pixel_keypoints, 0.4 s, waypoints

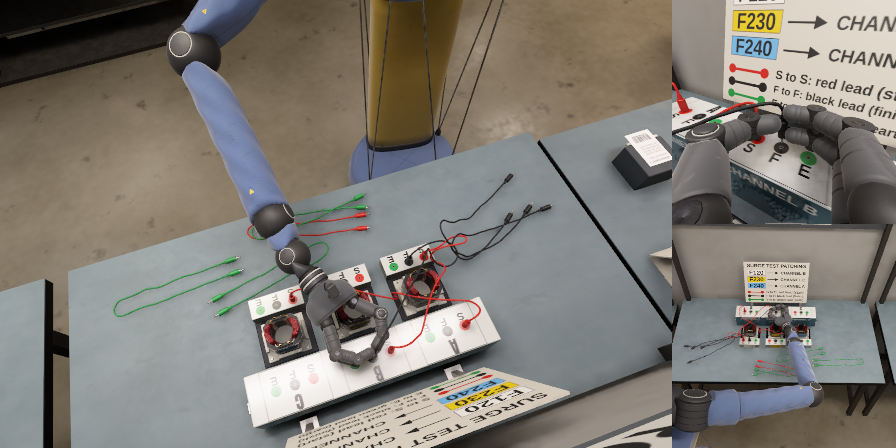R 76 260 822, 64 72 -27, -77 58 -28, 3, tips 0 -15 159, 15 8 160, -15 12 161. Base. Camera 992, -5 -46 -89

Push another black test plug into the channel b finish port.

R498623501539689504533697506t500514491i500490494m500488493
